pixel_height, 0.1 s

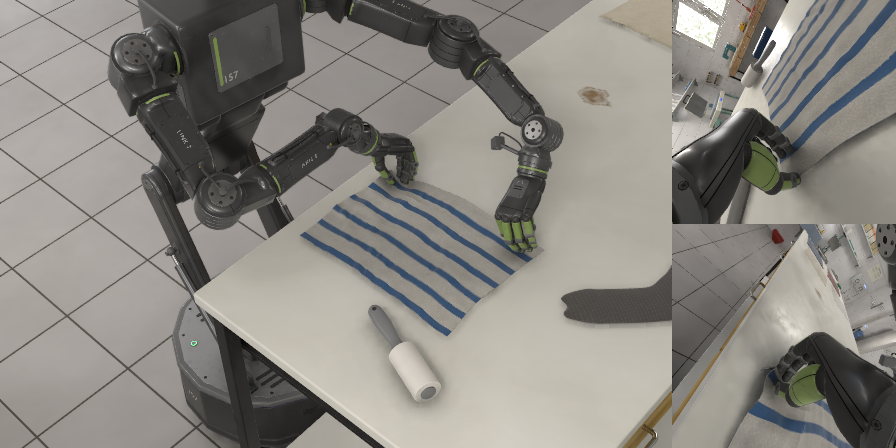R 53 1405 1613, 19 98 -11, 75 -8 65, 7, tips 15 34 124, 21 59 126, 3 53 127, -12 48 121, -28 52 109. L 283 1405 1395, 18 94 -27, 70 7 71, 26, tips 13 -10 125, 21 -52 125, 4 -51 126, -12 -48 122, -27 -50 110. Camera 1421, -4 69 72, 100 6 0

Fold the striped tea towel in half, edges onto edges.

R395179009500500501493t504531486i499482492m501489493r500500500l500499500 L517245010500500501488t502490500i500504500m500504500r500501500l500500500
